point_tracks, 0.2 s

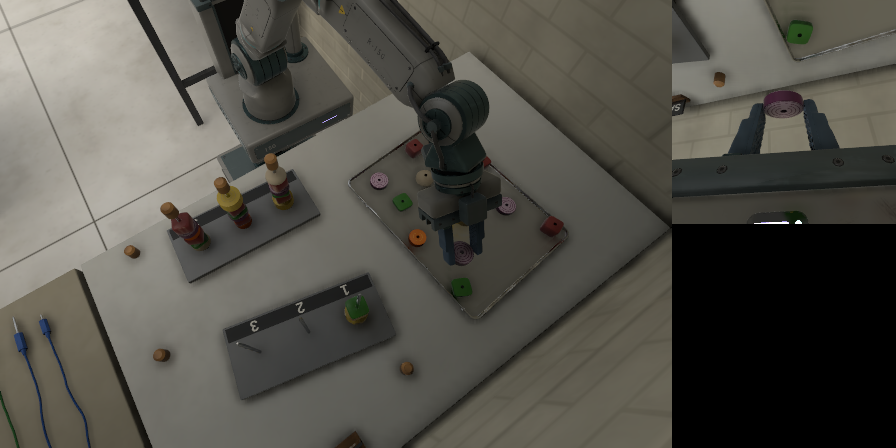R 203 43 581, 23 83 51, 93 -34 13, 38. Base. Camera 712, -1 -40 -92
0: (456.9, 183.7, 0.520)
1: (445.5, 256.3, 0.577)
2: (477.5, 243.5, 0.585)
base: (0.000, 0.000, 0.000)

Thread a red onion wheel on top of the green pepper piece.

0: (430.8, 189.1, 0.494)
1: (422.0, 264.3, 0.552)
2: (454.9, 251.1, 0.559)
